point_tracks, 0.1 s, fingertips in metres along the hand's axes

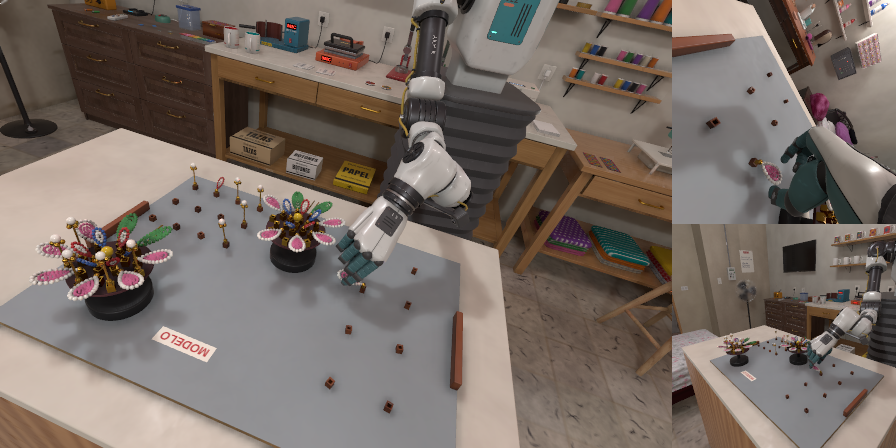R 28 82 606, -53 59 61, -32 53 -79, 21, tips 15 21 124, 15 72 126, 6 43 74, -10 40 66, -22 39 60. Base. Camera 475, 16 -78 -60
0: (392.9, 230.0, 0.533)
1: (353.7, 262.0, 0.622)
2: (347.2, 276.7, 0.589)
3 thumb: (0.015, 0.021, 0.124)
4 index: (0.015, 0.072, 0.126)
5 middle: (0.006, 0.043, 0.074)
6 ring: (-0.010, 0.040, 0.066)
7 little: (-0.022, 0.039, 0.060)
base: (0.000, 0.000, 0.000)

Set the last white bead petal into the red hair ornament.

0: (390.7, 233.9, 0.533)
1: (352.8, 264.1, 0.625)
2: (345.9, 279.4, 0.593)
4 index: (0.015, 0.073, 0.126)
6 ring: (-0.010, 0.040, 0.065)
7 little: (-0.021, 0.039, 0.060)
